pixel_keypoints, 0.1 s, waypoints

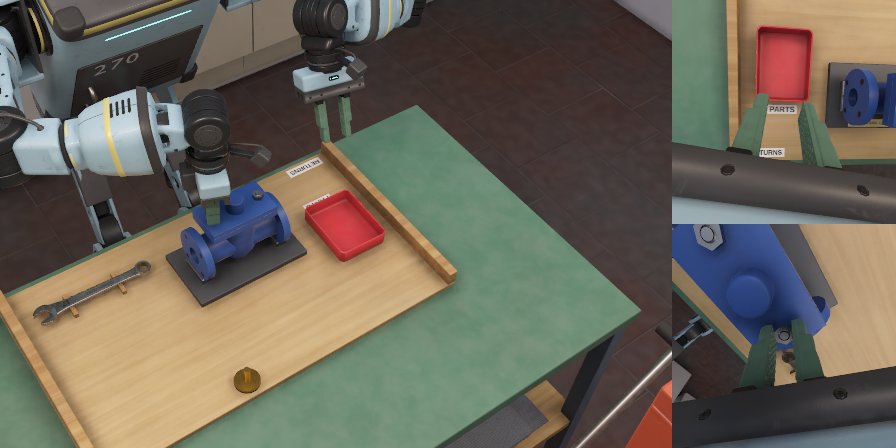R -207 -19 1564, -6 66 75, 27 73 -62, 16. L -1 -161 1641, 12 87 47, -91 29 -31, 30. Base. Camera 1341, 5 -65 -75

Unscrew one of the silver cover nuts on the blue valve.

R370405500371477496378487504 L490264500486367500511356500 B500500500
